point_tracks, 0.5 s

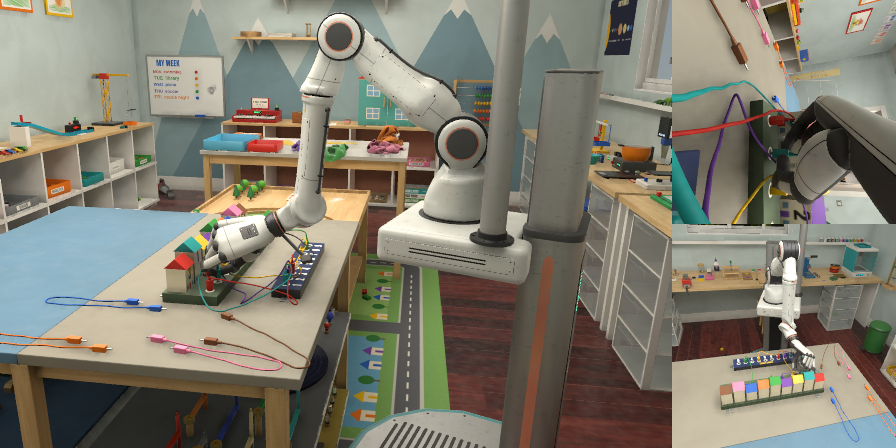R -309 126 1455, -58 56 59, -71 1 -70, 0, tips 24 52 155, 26 80 157, 9 63 90, -14 59 80, -31 59 72. Base. Camera 1338, 2 -96 -28
0: (236.8, 247.0, 1.385)
1: (217.7, 272.0, 1.462)
2: (211.0, 272.5, 1.448)
3: (0.024, 0.052, 0.155)
4: (0.026, 0.080, 0.157)
5: (0.009, 0.063, 0.090)
6: (-0.014, 0.059, 0.080)
7: (-0.031, 0.059, 0.072)
base: (0.000, 0.000, 0.000)

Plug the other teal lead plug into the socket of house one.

0: (237.4, 253.0, 1.389)
1: (218.4, 277.7, 1.466)
2: (211.6, 278.3, 1.452)
3: (0.029, 0.082, 0.137)
4: (0.032, 0.052, 0.138)
6: (-0.014, 0.061, 0.080)
7: (-0.031, 0.060, 0.072)
